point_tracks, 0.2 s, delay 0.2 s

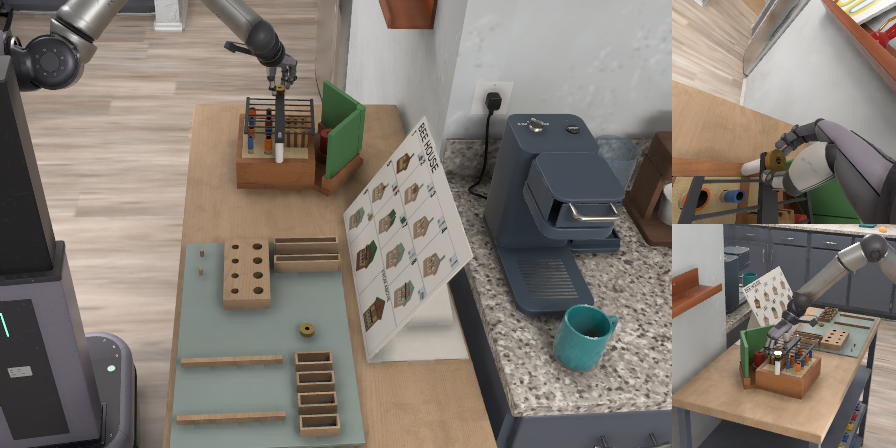R -135 -328 1787, -6 76 65, 54 -52 66, 31, tips 13 18 104, 20 61 105, 5 61 105, -8 34 56. Base. Camera 1897, 6 -76 -65
0: (279.3, 40.8, 1.710)
1: (272.5, 90.9, 1.771)
2: (284.9, 82.4, 1.804)
3: (0.013, 0.018, 0.104)
4: (0.020, 0.061, 0.105)
5: (0.005, 0.061, 0.105)
6: (-0.008, 0.034, 0.056)
base: (0.000, 0.000, 0.000)

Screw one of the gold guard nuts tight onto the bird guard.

0: (279.4, 41.6, 1.709)
1: (276.6, 91.8, 1.770)
2: (281.0, 83.0, 1.803)
3: (0.013, 0.019, 0.104)
4: (0.020, 0.055, 0.105)
5: (0.005, 0.055, 0.105)
